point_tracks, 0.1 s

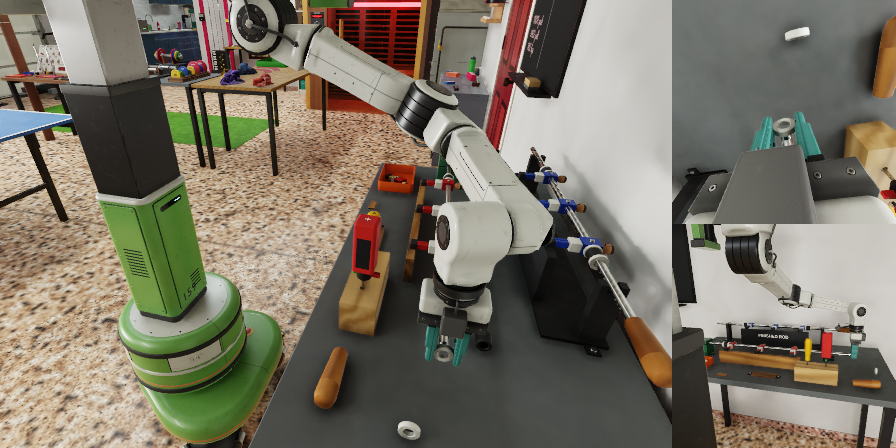R 171 203 584, 0 87 50, -96 -14 23, 31. Base. Camera 1366, 0 -86 -50
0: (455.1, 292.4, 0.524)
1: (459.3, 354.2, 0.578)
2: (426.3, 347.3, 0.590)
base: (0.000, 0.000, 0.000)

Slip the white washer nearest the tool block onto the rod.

0: (455.1, 288.4, 0.531)
1: (457.4, 349.5, 0.586)
2: (428.5, 343.5, 0.596)
